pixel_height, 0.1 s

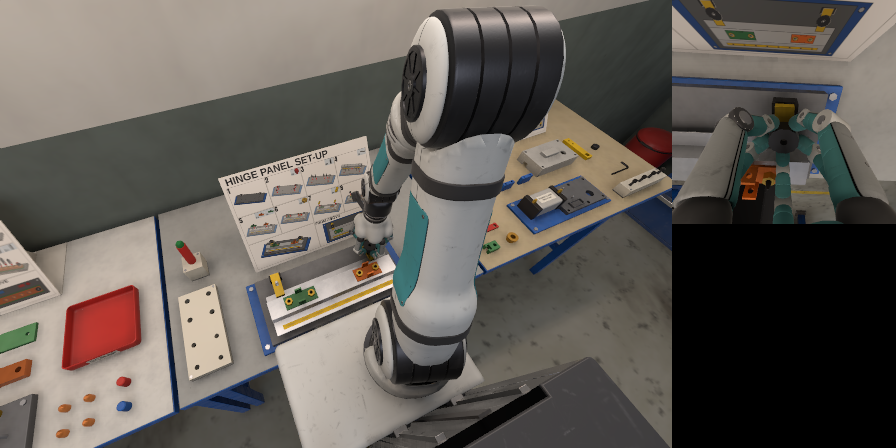R 98 740 433, 0 100 -1, 89 0 -46, 30, tips 0 -23 146, 22 -6 146, 12 19 146, -15 18 146, -22 -9 147. Base. Head -23 55. Camera 818, 0 82 57, 100 0 0

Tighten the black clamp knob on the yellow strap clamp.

R369244079500553500485t500507497i491503495m493491495r507491495l511503495 B500500500
